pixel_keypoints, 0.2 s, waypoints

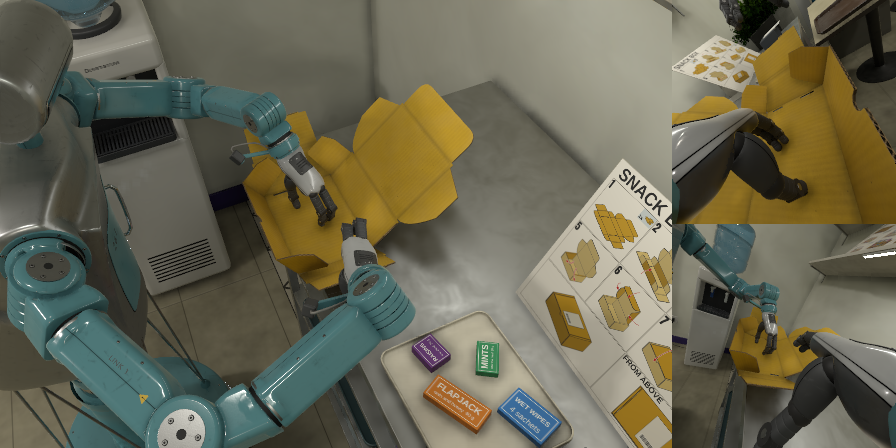R 11 88 1012, -21 42 88, 8 -89 44, 96, tips 15 -37 107, 21 130 107, 5 130 108. L -53 -25 1290, 9 68 73, -75 -43 49, 58, tips 14 -8 124, 21 -82 125, 4 -80 125. Base. Camera 1788, -8 -68 -73

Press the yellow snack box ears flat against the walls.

R533533513499616514514519510t500500500i500501500m500500500 L467424510463478507484498513t502491500i500504500m500500500 B500500500
